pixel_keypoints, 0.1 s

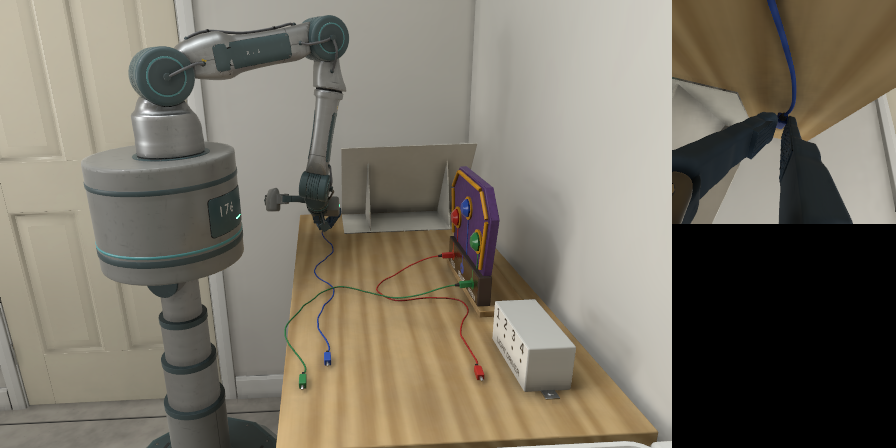R -43 0 1625, 5 41 91, -100 0 6, 10. Base. Camera 562, -3 -95 -32

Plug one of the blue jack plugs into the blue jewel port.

R481472474491499475485498476 B500500500
